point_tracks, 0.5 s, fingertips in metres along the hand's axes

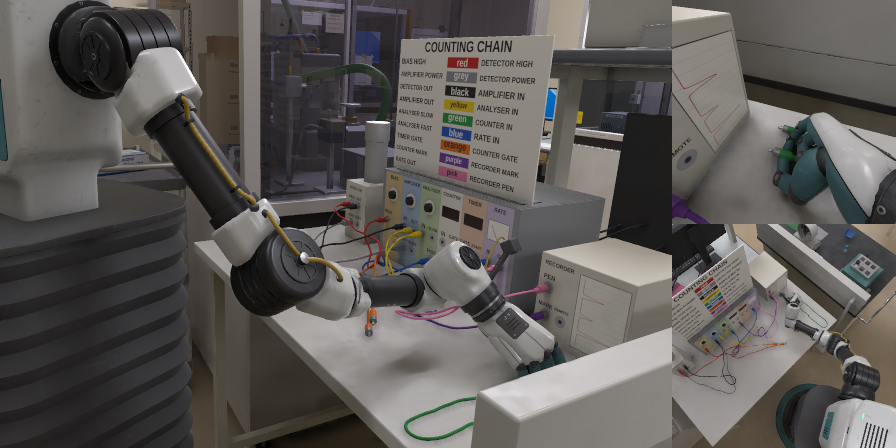R 335 237 912, 43 76 49, 50 25 -83, 0, tips 18 36 105, 18 59 107, 6 44 63, -10 41 57, -22 41 51. Base. Camera 1266, 3 -96 -27
0: (523.8, 320.3, 0.854)
1: (539.1, 368.1, 0.921)
2: (549.3, 374.0, 0.904)
3 thumb: (0.018, 0.036, 0.105)
4 index: (0.018, 0.059, 0.107)
5 middle: (0.006, 0.044, 0.063)
6 ring: (-0.010, 0.041, 0.057)
7 little: (-0.022, 0.041, 0.051)
base: (0.000, 0.000, 0.000)

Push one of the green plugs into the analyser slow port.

0: (521.5, 263.6, 0.837)
1: (536.9, 315.5, 0.905)
2: (547.0, 320.7, 0.889)
3 thumb: (0.019, 0.042, 0.103)
4 index: (0.020, 0.052, 0.105)
5 middle: (0.006, 0.045, 0.063)
6 ring: (-0.011, 0.044, 0.055)
7 little: (-0.022, 0.042, 0.051)
base: (0.000, 0.000, -0.001)
